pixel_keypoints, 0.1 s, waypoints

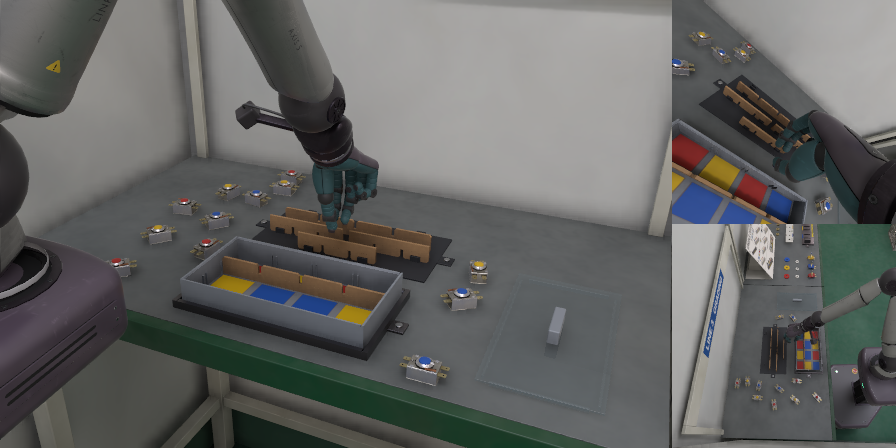R 0 -8 963, 0 89 45, 37 -42 83, 14, tips 15 32 124, 23 61 125, 7 62 125, -10 40 66, -21 39 59. Camera 501, 0 -90 -43

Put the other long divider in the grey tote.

R510357535507477537513466533t500500500i500500500m500500500r500500500l500500499
